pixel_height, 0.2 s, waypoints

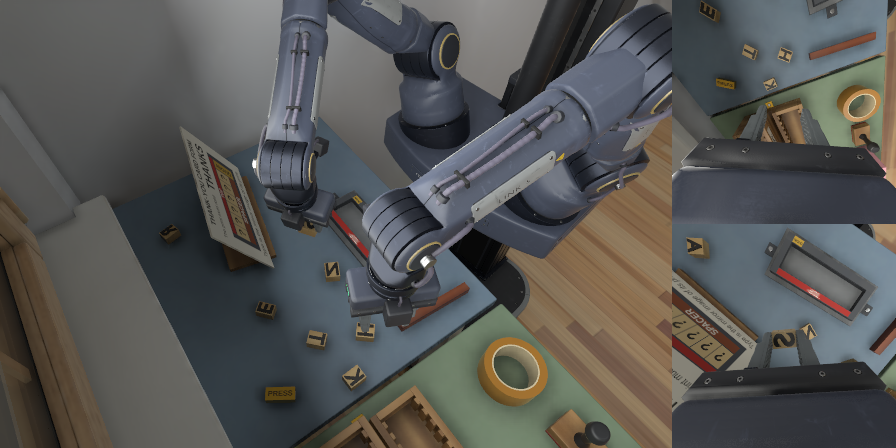R -46 707 517, 9 96 26, 93 1 -36, 33. L 75 625 283, 1 100 0, 99 -1 16, 48. Base. Camera 849, 1 81 59, 100 -1 0

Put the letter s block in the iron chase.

R324214142500459499467 L376333181500486501500
